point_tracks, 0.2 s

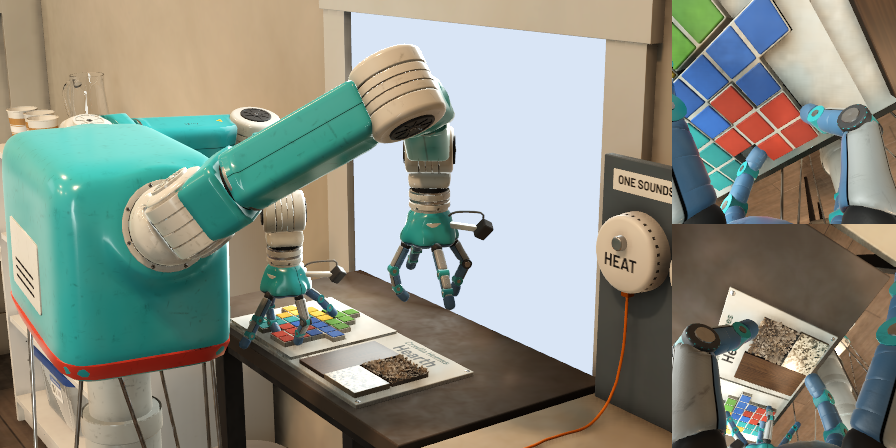R 138 99 1659, 2 96 26, -98 8 -21, 61, tips 0 -37 123, 96 0 108, 0 37 123, -96 0 108. L -81 185 1886, 2 96 27, 63 20 -75, 45, tips 0 27 123, 98 0 107, 0 -31 123, -89 0 115. Base. Camera 699, -2 -96 -26
0: (428.4, 211.6, 1.627)
1: (454.3, 287.6, 1.667)
2: (402.0, 292.4, 1.650)
3: (0.000, -0.037, 0.123)
4: (0.096, 0.000, 0.108)
5: (0.000, 0.037, 0.123)
6: (-0.096, 0.000, 0.108)
10: (284.2, 264.9, 1.853)
11: (298.4, 338.1, 1.861)
12: (275.3, 327.6, 1.910)
13: (0.000, 0.027, 0.123)
14: (0.098, 0.000, 0.107)
15: (0.000, -0.031, 0.123)
16: (-0.089, 0.000, 0.115)
base: (0.000, 0.000, 0.000)

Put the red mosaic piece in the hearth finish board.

0: (428.4, 211.6, 1.627)
1: (454.3, 287.5, 1.667)
2: (401.9, 292.4, 1.650)
10: (284.1, 265.0, 1.853)
11: (296.0, 337.1, 1.866)
12: (277.5, 328.7, 1.905)
13: (0.000, 0.028, 0.123)
15: (0.000, -0.032, 0.123)
16: (-0.088, 0.000, 0.115)
